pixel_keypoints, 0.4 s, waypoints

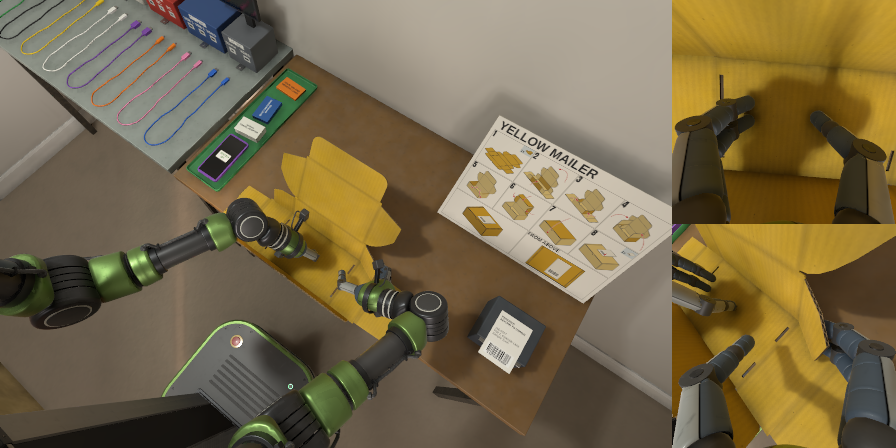R 57 118 927, -26 -32 91, 96 -13 23, 67, tips 0 -42 146, 12 42 146, -12 42 147. L -91 53 989, 17 10 98, 80 57 -20, 62, tips 0 38 146, 12 -40 147, -12 -41 147. Base. Camera 1757, -2 -38 -93

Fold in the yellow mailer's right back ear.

R510604506486550493512570507i500500500m500498500 L452528511478545510451516510t500509501i500500500m500504501 B500500500
